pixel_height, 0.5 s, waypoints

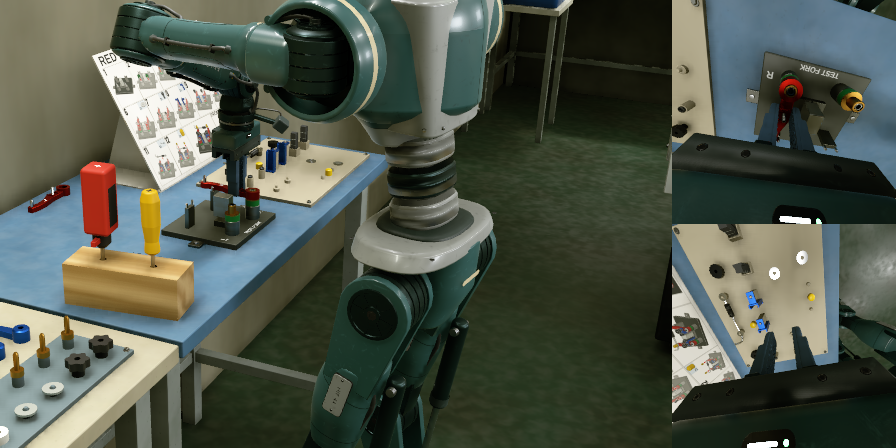R -51 588 2021, 0 100 0, 93 0 -37, 24. L -161 674 1756, 0 100 0, -36 0 -93, 16. Base. Camera 734, 2 39 92, 100 -4 0

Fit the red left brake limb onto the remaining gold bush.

L236182070500500500515
